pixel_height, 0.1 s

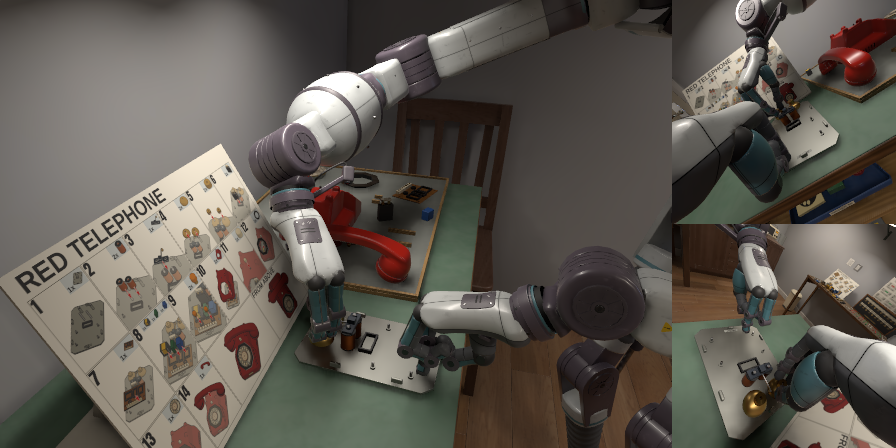R -18 453 584, 2 100 -3, 27 -4 -96, 9, tips 21 41 153, 33 70 155, 9 71 154. L 132 479 519, -25 96 10, 91 27 -31, 0, tips 30 -54 100, 25 -62 154, 8 -54 93. Base. Camera 503, 0 44 90, 100 -1 0

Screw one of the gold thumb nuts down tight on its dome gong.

R320323049500527500491t501508498i500497498m500498499 L426371016499500499500t500499500i499494501m500500500 B500500500
